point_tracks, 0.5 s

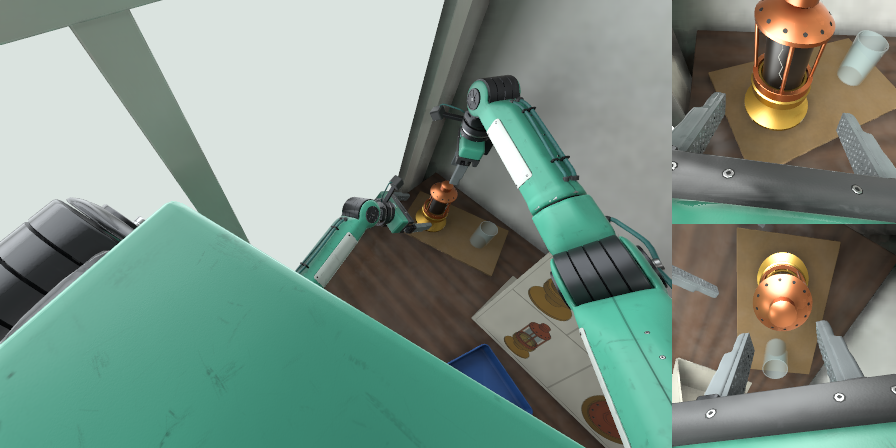R 306 -137 746, 0 54 84, 27 -81 52, 57. L 226 -36 833, 80 -4 60, 41 77 -49, 101. Base. Camera 791, 0 -54 -84
0: (473.6, 131.9, 0.645)
1: (454.0, 180.5, 0.726)
2: (455.7, 158.9, 0.766)
10: (385.2, 210.9, 0.760)
11: (426.5, 226.6, 0.803)
12: (403.3, 194.9, 0.862)
base: (0.000, 0.000, 0.000)

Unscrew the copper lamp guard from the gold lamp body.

0: (464.4, 147.3, 0.682)
1: (443.6, 191.0, 0.765)
2: (451.7, 171.5, 0.801)
10: (404.7, 212.3, 0.823)
11: (442.0, 226.8, 0.865)
12: (419.4, 197.3, 0.925)
